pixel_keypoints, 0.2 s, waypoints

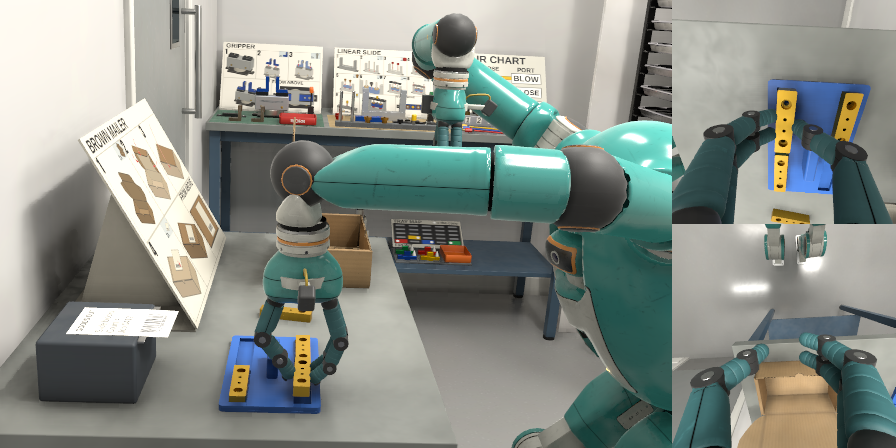R 188 -93 1336, -5 96 28, 4 28 -96, 33, tips 0 -25 145, 12 25 146, -12 25 146. L -39 170 893, -2 96 28, -100 0 -5, 15, tips 0 17 145, 12 -15 146, -12 -16 146. Base. Camera 451, 5 -96 -28

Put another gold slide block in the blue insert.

R611319500602414502607425498t500500500i500500500m500500500 L466572502457713502475713502t500493498i500506498m500504499 B500500500
